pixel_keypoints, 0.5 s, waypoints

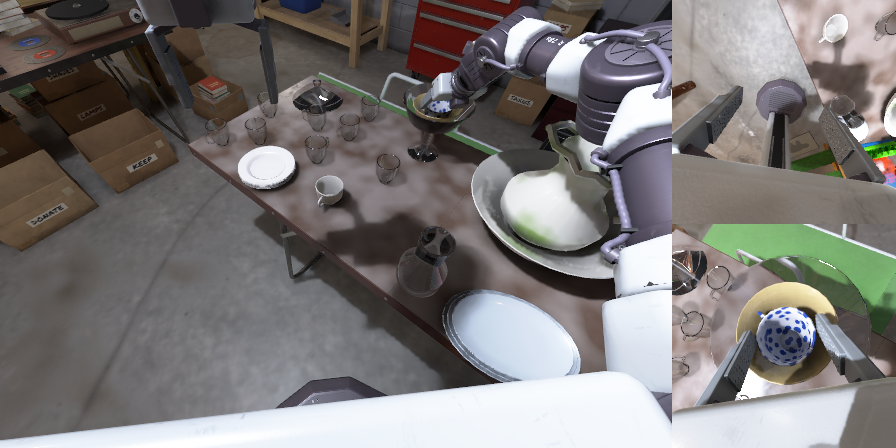R 283 -330 769, -3 -9 100, 100 -6 2, 79. L -143 -176 380, 0 58 81, 100 -8 6, 104. Camera 1342, 0 -58 -81

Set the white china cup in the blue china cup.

R608280384566313399605308405 L356139498440301498347308499
